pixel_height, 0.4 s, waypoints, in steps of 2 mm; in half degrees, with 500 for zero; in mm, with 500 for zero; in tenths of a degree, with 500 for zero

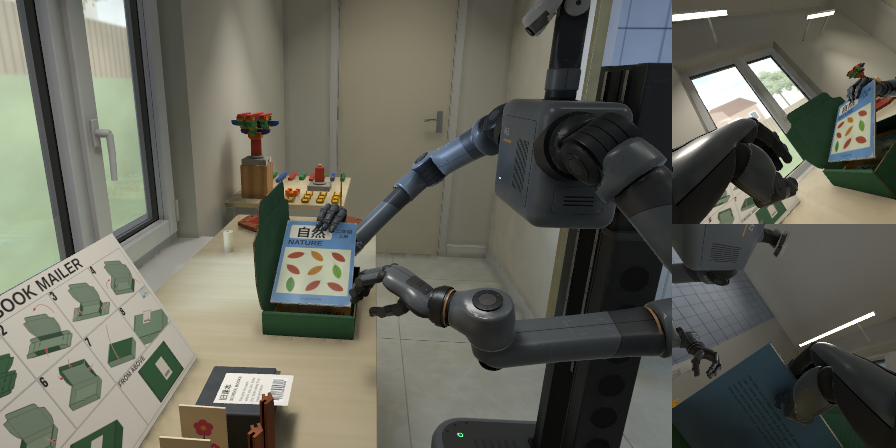R -13 367 1147, -30 17 -94, 18 -96 -23, 0, tips 17 40 122, 24 58 125, 6 56 125, -13 55 121. L 68 374 755, -63 64 44, 52 77 -37, 20, tips 17 -29 123, 25 -65 125, 6 -65 124, -14 -65 121. Base. Camera 1242, 0 29 96, 100 -1 0

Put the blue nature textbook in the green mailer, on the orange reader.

R326245421509501500499t502526488i498474486m500486492r501494497 L370300434500500500501t500500500i500500501m500500500r500500500 B500500500
